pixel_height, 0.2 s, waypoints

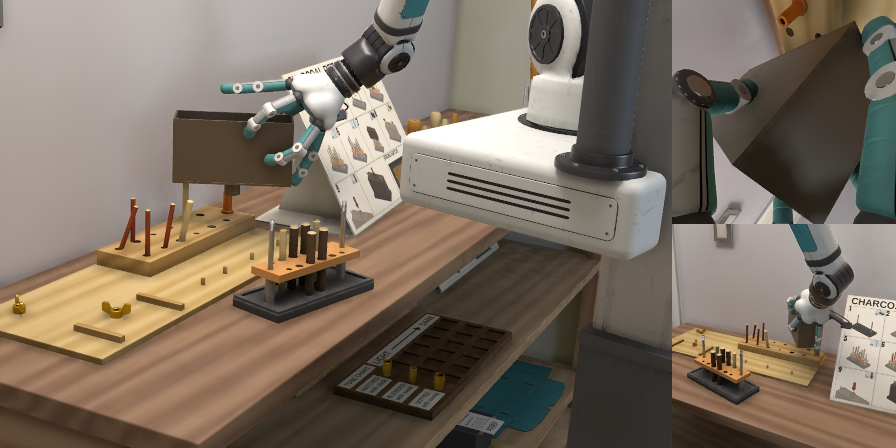R -97 404 1778, -77 64 -7, 7 -3 -100, 73, tips 0 -47 146, 92 -29 144, 26 34 146, -27 34 146, -98 -32 141. Base. Camera 580, 2 29 96, 100 -6 0

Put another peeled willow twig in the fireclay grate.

R261142172500500501485t500537484i498500501m497479494r507470488l497499498 B500500500
